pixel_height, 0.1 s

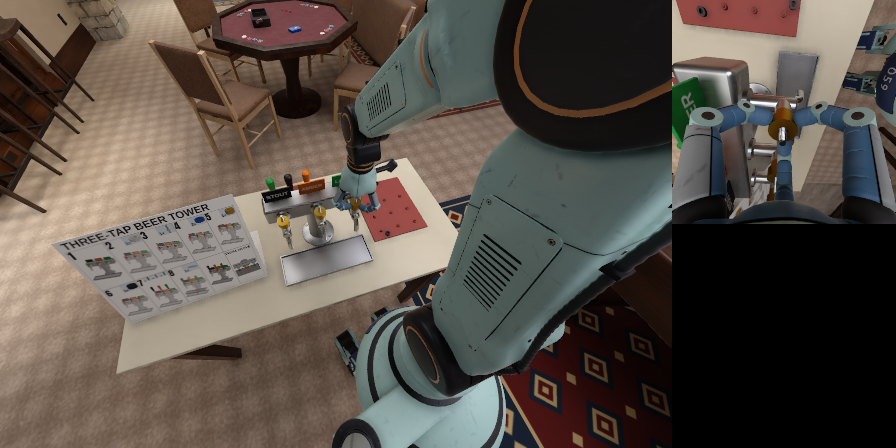R 54 503 373, 0 100 0, -12 0 -99, 26, tips 0 -22 132, 17 10 132, -18 11 132. Base. Camera 741, 0 85 53, 100 0 0

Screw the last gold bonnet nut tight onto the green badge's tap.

R354204239500555500486t500502499i495497497m504496498 B500500500
